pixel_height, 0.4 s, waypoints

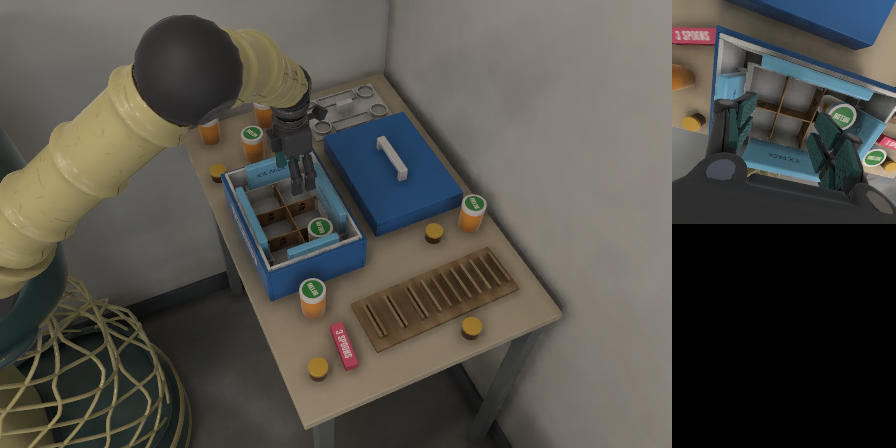R -82 1003 901, 1 100 -1, 41 -1 -91, 75. Base. Camera 1161, 0 79 61, 100 0 0

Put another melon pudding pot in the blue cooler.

R263130154501500500501 B500500500
